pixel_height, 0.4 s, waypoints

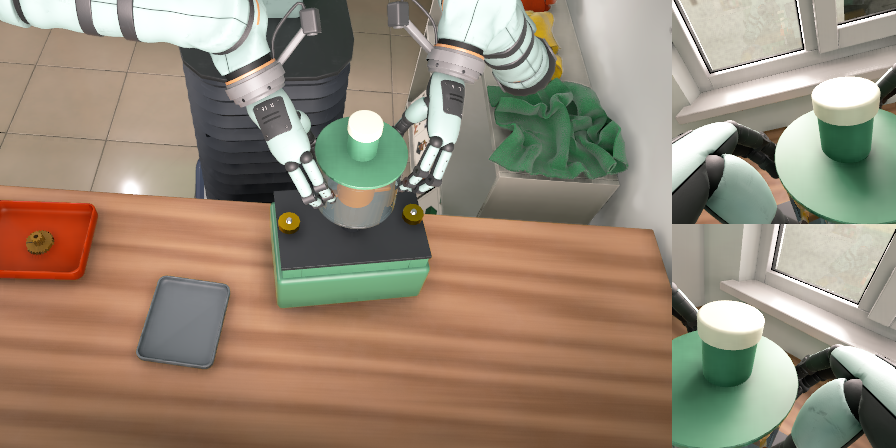R 29 551 425, 49 87 8, 15 0 -99, 56, tips 9 5 104, 17 75 105, 4 71 105. L 121 550 444, -48 86 -14, -28 0 96, 52, tips 10 -7 105, 17 -72 105, 3 -70 105. Base. Camera 791, 7 84 54, 100 -8 0

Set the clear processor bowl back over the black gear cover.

R322188206500500500483t504512500i501491501m500497500 L393178208500500500483t503496500i501505500m500501500 B500500500
